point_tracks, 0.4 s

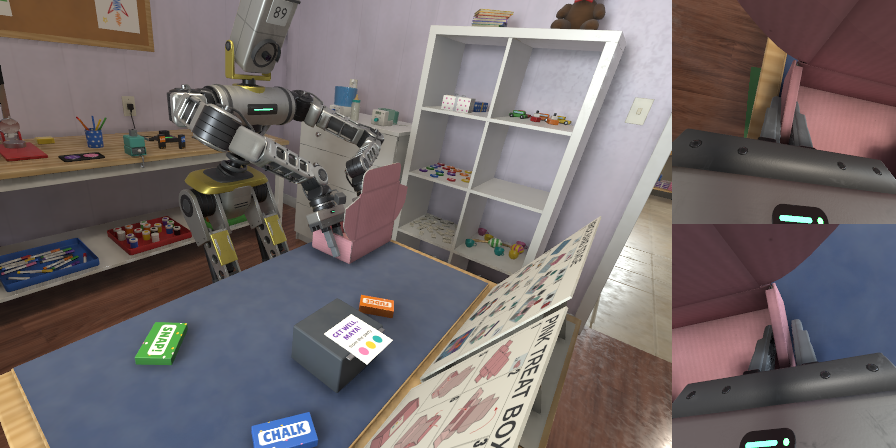R 9 73 966, 33 94 3, -62 25 -74, 21. L 141 16 1118, 36 93 2, -63 26 -73, 9. Base. Camera 494, 11 -91 -41
0: (323.8, 208.3, 0.962)
1: (342.9, 247.5, 0.981)
2: (333.6, 252.0, 0.951)
10: (366.2, 192.5, 1.115)
11: (377.1, 229.2, 1.107)
12: (382.1, 226.7, 1.128)
base: (0.000, 0.000, 0.000)

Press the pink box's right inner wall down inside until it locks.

0: (322.8, 215.7, 0.976)
1: (340.5, 255.4, 0.987)
2: (331.3, 258.9, 0.955)
10: (366.3, 192.7, 1.114)
11: (377.2, 229.4, 1.107)
12: (382.0, 227.0, 1.127)
